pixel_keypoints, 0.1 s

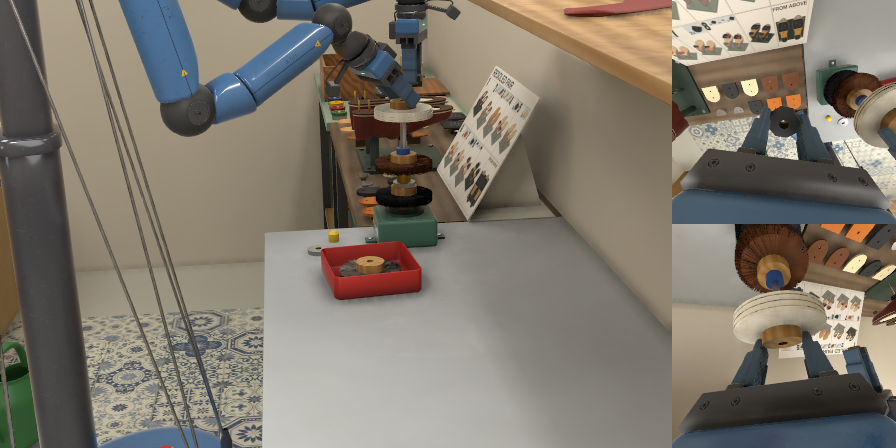R 135 -251 1961, 64 54 55, -50 -25 83, 48. L 163 -318 2123, 4 95 32, -28 31 -91, 38. Base. Camera 682, -4 -95 -32

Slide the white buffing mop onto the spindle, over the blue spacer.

R530259501575320503559312499 L575193500573281502577275498 B500500500
